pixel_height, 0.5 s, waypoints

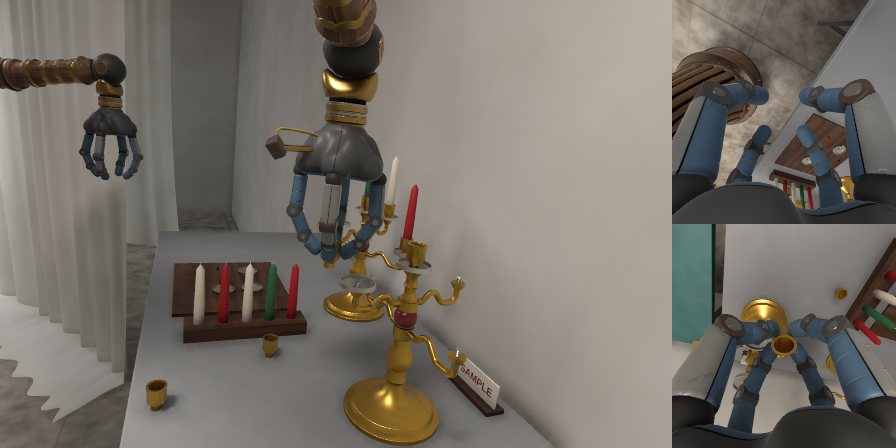R 13 181 600, 0 100 1, 14 -1 99, 25, tips 0 -23 179, 23 0 179, 0 22 179, -22 0 179. L -630 209 1193, 0 100 0, -5 0 100, 59, tips 0 40 179, 39 0 179, 0 -39 179, -39 0 179. Camera 468, 3 24 97, 99 -11 0

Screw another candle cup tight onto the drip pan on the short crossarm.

R361253287500457500486t500509495i485499492m501485493r514500493 L111171259500500500499t500501500i500500500m500500500r500500500
